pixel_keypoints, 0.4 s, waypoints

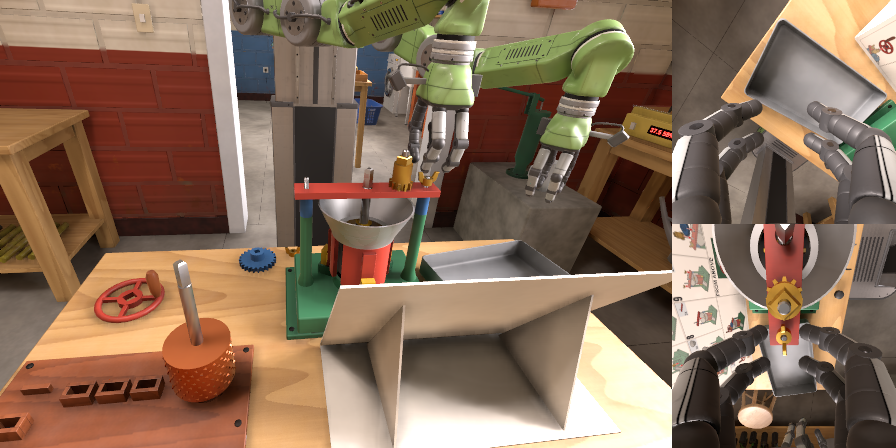R 160 -109 576, -5 86 50, -16 -50 85, 29, tips 19 -23 146, 18 23 146, -18 23 147, -18 -23 146. L 429 -72 701, -5 86 51, -67 35 -66, 43, tips 18 30 147, 18 -29 146, -18 -29 146, -18 29 147. Base. Camera 490, 5 -86 -50

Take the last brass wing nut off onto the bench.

R606311519598428519585412517t500500500i500500500m500500500r500500500 L729359500702452503710441497t500500500i500500500m500500500 B500500500
